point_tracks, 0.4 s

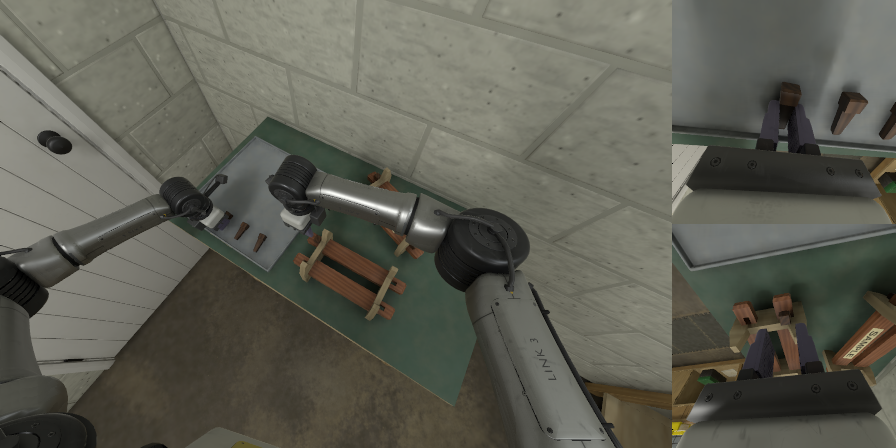R -64 1 624, 8 47 88, 51 -78 36, 30. L -348 -7 758, 8 33 94, 83 50 -24, 15. Base. Head 15 64. Camera 701, 0 -44 -90
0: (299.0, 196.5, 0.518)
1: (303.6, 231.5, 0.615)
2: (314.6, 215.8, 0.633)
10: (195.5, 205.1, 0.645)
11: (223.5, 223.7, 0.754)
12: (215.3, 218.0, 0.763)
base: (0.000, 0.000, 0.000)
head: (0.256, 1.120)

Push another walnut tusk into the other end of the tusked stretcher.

0: (302.6, 194.4, 0.514)
1: (302.3, 231.8, 0.608)
2: (316.1, 215.3, 0.630)
10: (191.5, 201.3, 0.616)
11: (220.3, 219.1, 0.727)
12: (215.5, 215.5, 0.733)
head: (0.254, 1.120)
